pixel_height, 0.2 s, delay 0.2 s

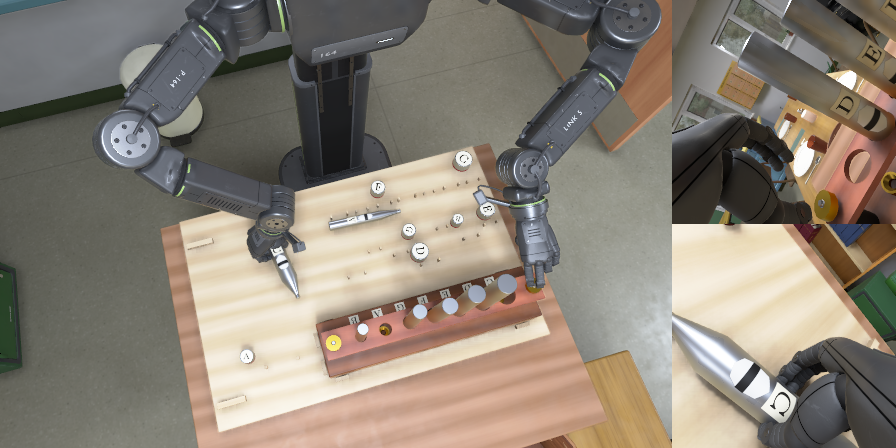R -144 1100 323, 29 95 14, -86 32 -40, 31, tips 12 17 104, 20 61 105, 5 61 105, -9 35 47, -18 35 43. L 357 917 229, 32 89 -32, 1 34 94, 39, tips 12 -13 104, 20 -65 106, 5 -64 105, -9 -34 56, -18 -33 50. Base. Camera 1133, -1 94 33, 100 1 0

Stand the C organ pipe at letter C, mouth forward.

R275249034500500500485t501517495i499491498m500490497r500500500l500500500 L539275213517473525501t500500500r500500499l500500500 B500500500
